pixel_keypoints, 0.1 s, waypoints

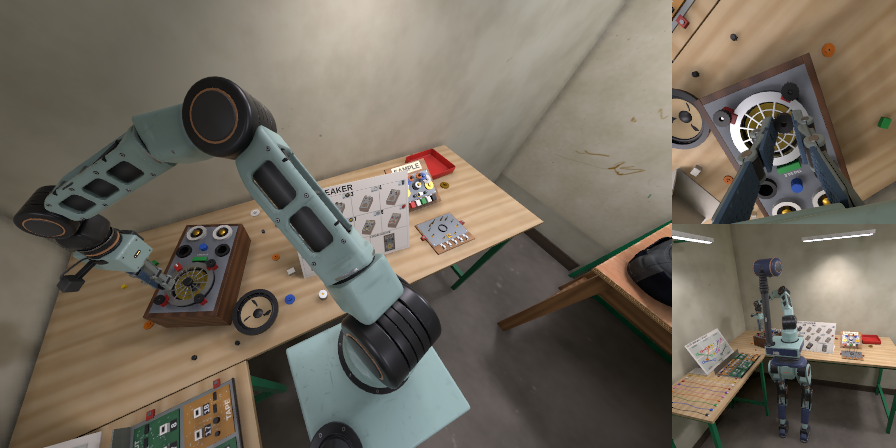R -464 154 591, 0 62 79, -100 -6 5, 23. Base. Head -24 52. Camera 1548, 0 -61 -79

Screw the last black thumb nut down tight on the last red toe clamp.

R298525559335556561321564541 B500500500 E504498
